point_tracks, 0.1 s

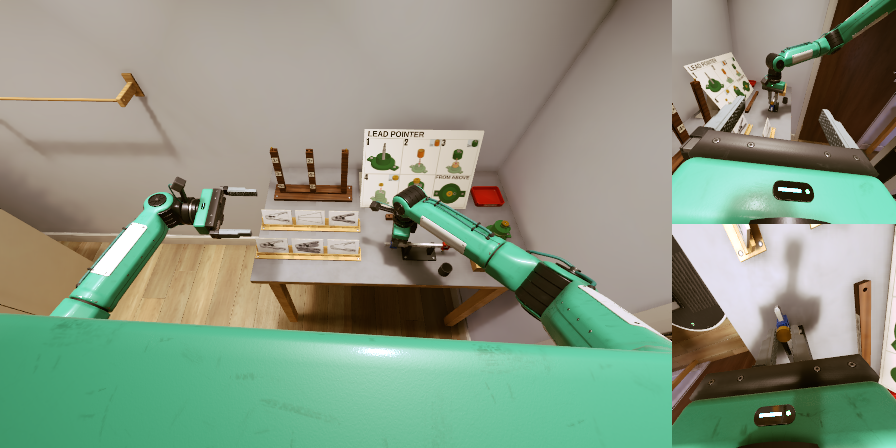R 200 52 935, 0 54 84, 19 -82 53, 21. L -220 -30 711, 100 1 7, 3 87 -49, 110. Base. Camera 911, 0 -54 -84
0: (402.1, 218.5, 0.834)
1: (394.2, 243.6, 0.924)
2: (395.2, 233.3, 0.945)
10: (200.0, 210.3, 0.702)
11: (245.2, 233.8, 0.679)
12: (251.7, 190.4, 0.743)
base: (0.000, 0.000, 0.000)

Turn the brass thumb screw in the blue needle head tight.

0: (401.8, 218.4, 0.834)
1: (393.3, 240.6, 0.930)
2: (395.9, 236.1, 0.939)
10: (200.0, 210.3, 0.702)
11: (245.2, 233.7, 0.679)
12: (251.7, 190.3, 0.743)
